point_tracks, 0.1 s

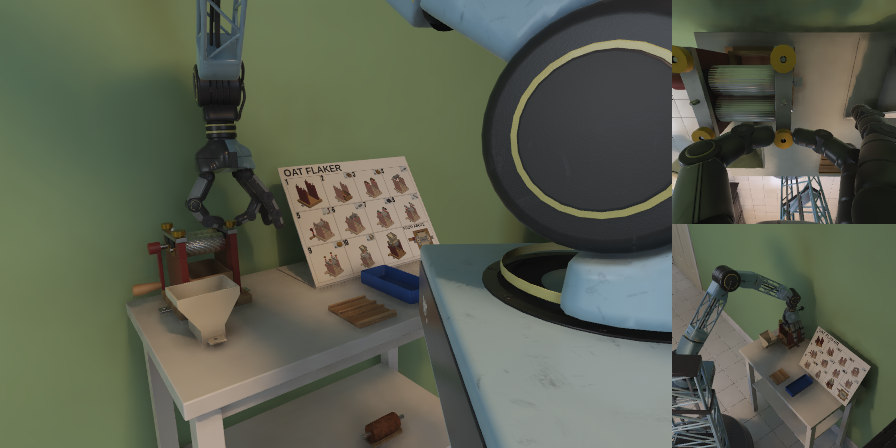R -220 2 901, 4 98 20, 85 -14 50, 20, tips 0 -23 158, 30 96 176, 0 20 160, -30 97 175. Base. Camera 1155, -4 -98 -22
0: (223.5, 166.0, 0.877)
1: (219.3, 225.5, 0.891)
2: (238.1, 222.8, 0.911)
3: (0.000, -0.023, 0.158)
4: (0.030, 0.096, 0.176)
5: (0.000, 0.020, 0.160)
6: (-0.030, 0.097, 0.175)
base: (0.000, 0.000, 0.000)

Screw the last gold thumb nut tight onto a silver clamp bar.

0: (224.1, 166.0, 0.873)
1: (219.2, 226.0, 0.885)
2: (239.1, 222.7, 0.911)
3: (0.000, -0.027, 0.158)
4: (0.030, 0.098, 0.175)
5: (0.000, 0.023, 0.159)
6: (-0.030, 0.099, 0.175)
